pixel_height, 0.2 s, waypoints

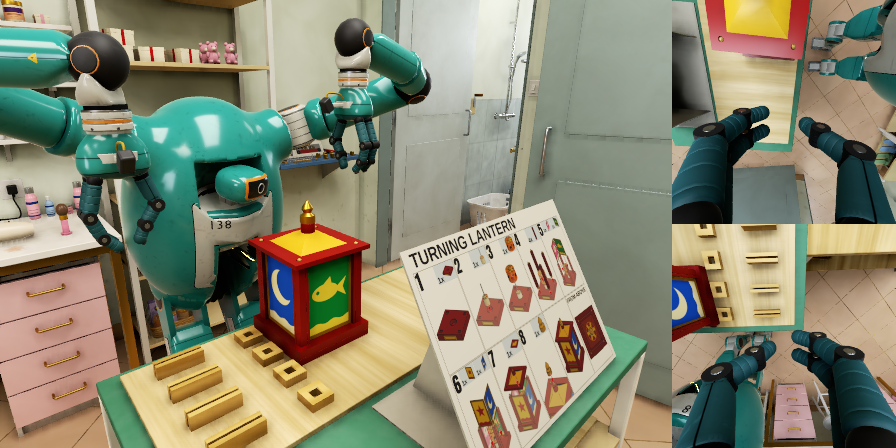R -301 197 569, 0 100 0, -76 0 -66, 16, tips 0 -17 145, 12 16 147, -12 16 147. L 32 141 859, -1 100 0, -66 -1 75, 32, tips 0 25 145, 12 -24 147, -12 -24 147. Base. Camera 459, 0 30 95, 100 1 0

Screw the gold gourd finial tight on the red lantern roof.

done
